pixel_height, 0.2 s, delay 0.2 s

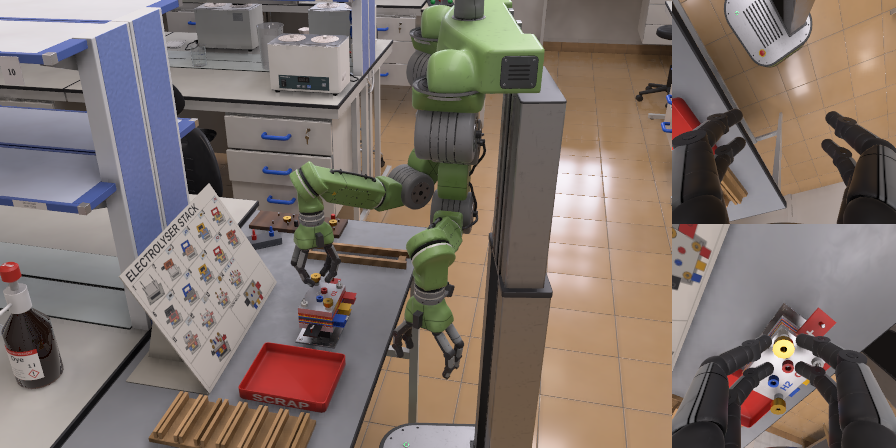R -81 953 1494, 3 100 -6, 92 0 38, 26, tips 18 -21 147, 18 21 147, -18 20 147, -18 -21 147. L 154 945 1162, 0 100 0, 79 0 -62, 93, tips 18 54 147, 18 -54 147, -18 -55 146, -18 55 147. Base. Camera 1076, -2 48 88, 100 4 0

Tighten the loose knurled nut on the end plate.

R321274124500392499500t500500499i500500500m500500500r500500500 L427357131500500500501t500500500i500499500m500499500r500501500 B500500500
